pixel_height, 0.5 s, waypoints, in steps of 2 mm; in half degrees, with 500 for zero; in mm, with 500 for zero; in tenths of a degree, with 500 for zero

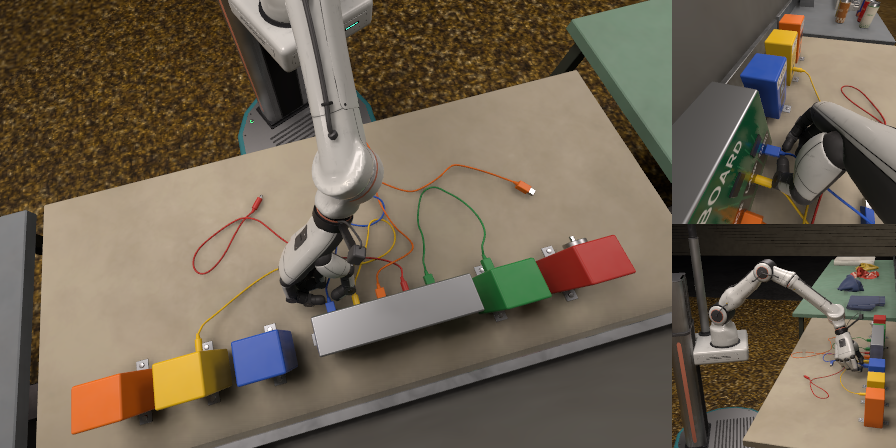R -38 663 70, 34 84 -43, -94 28 -20, 2, tips 24 49 154, 26 84 155, 9 63 99, -14 58 88, -31 56 80. Base. Camera 1510, -4 94 33, 100 4 0

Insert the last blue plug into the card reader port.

R330298424500500500512t501491500i499508501m500500506r500500505l501499504 B500500500
